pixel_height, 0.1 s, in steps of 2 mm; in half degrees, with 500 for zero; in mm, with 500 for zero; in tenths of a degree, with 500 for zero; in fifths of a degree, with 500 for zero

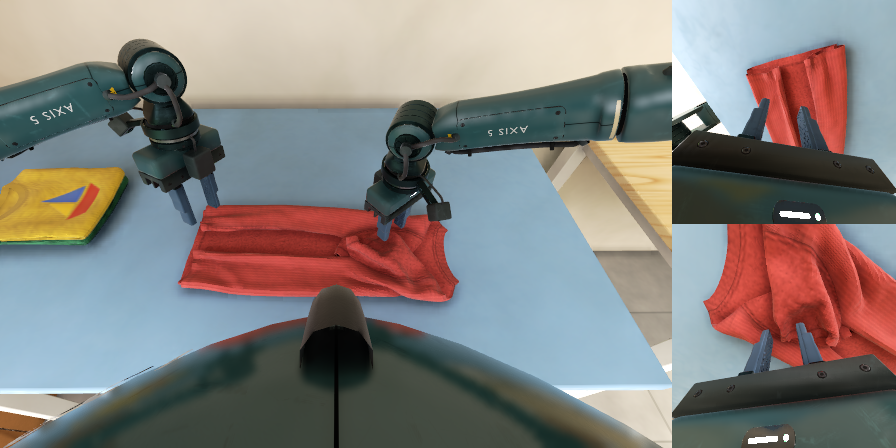R 102 460 353, 0 100 1, -76 1 -65, 34. L -220 391 338, -1 98 -17, 49 16 86, 40. Base. Head 0 52. Camera 1286, 0 79 62, 100 0 0

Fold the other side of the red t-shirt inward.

R390230406500500500500 L200207448 B500500500 E501500
